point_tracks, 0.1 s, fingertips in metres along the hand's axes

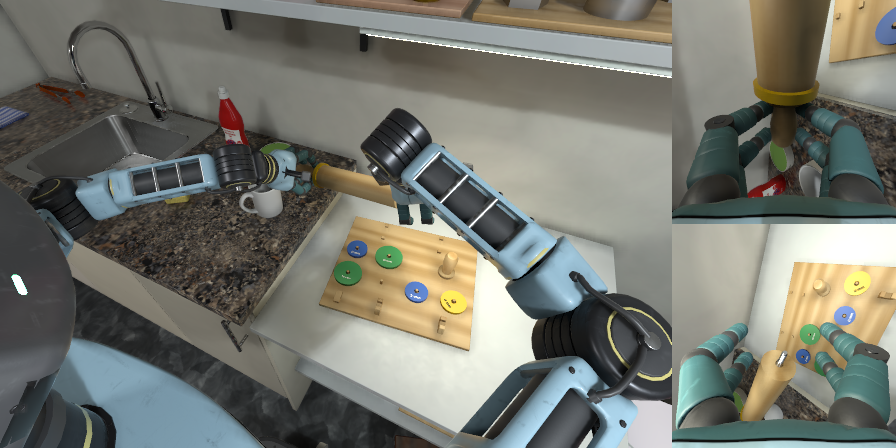R 156 -52 617, 36 22 91, -6 98 -21, 74, tips 19 -45 131, 19 45 131, -19 45 131, -19 -45 131. L -68 -123 779, 51 -10 85, -17 96 21, 17, tips 18 17 131, 19 -16 130, -19 -20 131, -19 19 131. Base. Camera 705, -3 -68 -74
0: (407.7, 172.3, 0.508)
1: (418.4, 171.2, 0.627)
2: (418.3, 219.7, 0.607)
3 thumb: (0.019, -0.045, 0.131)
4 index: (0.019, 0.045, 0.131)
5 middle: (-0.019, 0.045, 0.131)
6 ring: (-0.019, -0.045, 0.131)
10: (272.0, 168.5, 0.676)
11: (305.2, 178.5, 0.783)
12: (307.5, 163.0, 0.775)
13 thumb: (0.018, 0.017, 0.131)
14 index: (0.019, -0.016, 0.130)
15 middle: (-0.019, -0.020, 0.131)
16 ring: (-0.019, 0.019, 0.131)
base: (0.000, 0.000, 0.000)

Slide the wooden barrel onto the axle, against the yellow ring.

0: (435.3, 191.7, 0.524)
1: (429.7, 198.3, 0.650)
2: (442.2, 242.9, 0.611)
3 thumb: (0.019, -0.046, 0.131)
4 index: (0.019, 0.046, 0.131)
10: (270.8, 187.1, 0.679)
11: (308.5, 196.2, 0.776)
12: (309.6, 187.0, 0.774)
13 thumb: (0.019, -0.012, 0.115)
14 index: (0.020, 0.026, 0.099)
15 middle: (-0.019, 0.027, 0.095)
16 ring: (-0.018, -0.026, 0.099)
